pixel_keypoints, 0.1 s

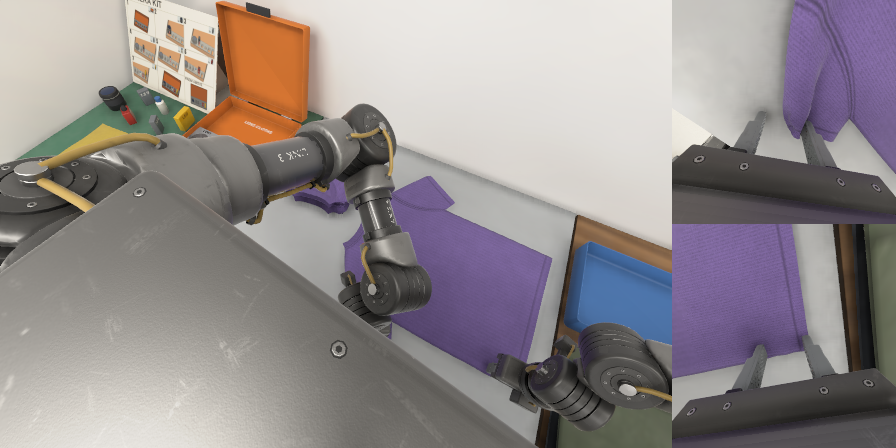R 357 320 620, 9 38 92, 87 43 -26, 50. L 47 246 665, 1 51 86, 100 -4 2, 50. Base. Camera 711, 0 -52 -86

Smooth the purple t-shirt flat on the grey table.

R703735485652710489689741486 L524641488535660490504662490 B500500500
